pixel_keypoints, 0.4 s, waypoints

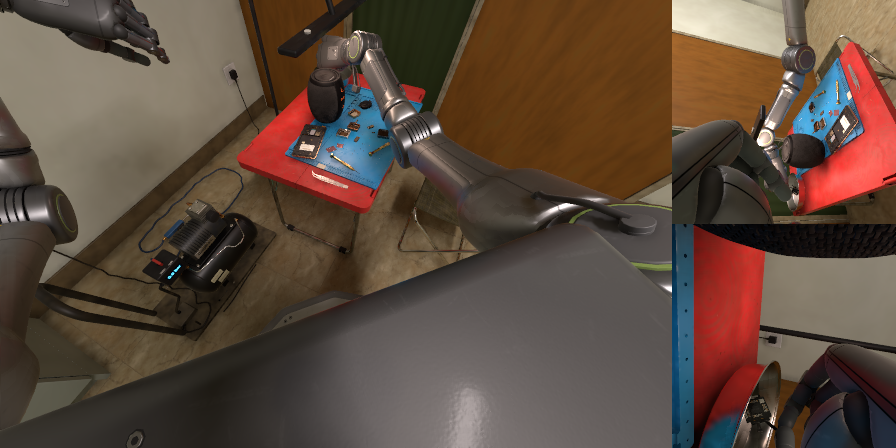R -11 -589 836, 10 -46 88, -99 -12 5, 0, tips 21 47 128, 23 61 129, 8 53 77, -12 50 68, -26 49 62. L -370 -333 448, 10 -16 98, -99 4 11, 11, tips 18 -35 148, 18 -77 150, 7 -52 88, -12 -48 78, -26 -46 71. Camera 474, 0 -52 -85

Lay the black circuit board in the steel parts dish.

R492257515499267514493266514t501503498i501497498m500500500r500500500l501499500 L242182500308252500322250500t500500500i501500500m500499499r500499499l501500500
